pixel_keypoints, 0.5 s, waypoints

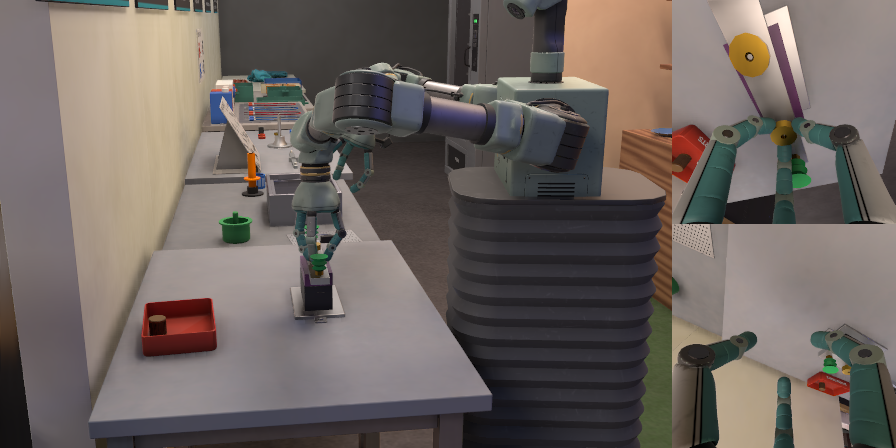R 6 -105 1772, -40 89 22, 8 27 -96, 70, tips 0 -43 146, 37 21 147, -37 21 147. L -37 62 1513, 2 99 17, 95 -7 31, 23, tips 0 18 146, 16 -10 146, -19 -10 147. Base. Camera 579, -1 -96 -27

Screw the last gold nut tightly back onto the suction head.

R522361500500426498503437502t500500501i501501500m500500500 L479455499493544494467544504t500504500i504498500m496498500
